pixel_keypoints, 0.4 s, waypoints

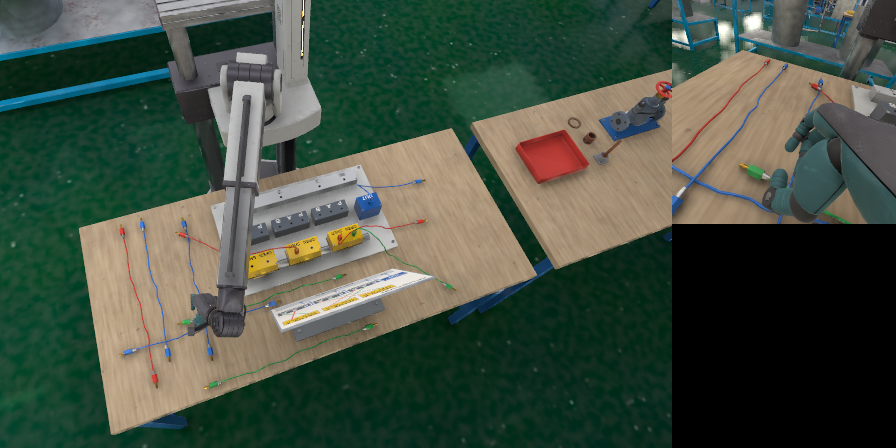R -445 286 1387, -51 52 69, -33 -85 40, 9, tips 17 27 104, 18 67 105, 6 36 87, -8 31 78, -18 32 70. Base. Camera 2276, 9 -43 -90

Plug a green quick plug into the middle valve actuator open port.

R371618525360642528359633525t500500500i500501500m500500500r500500500l500500500 B500500500
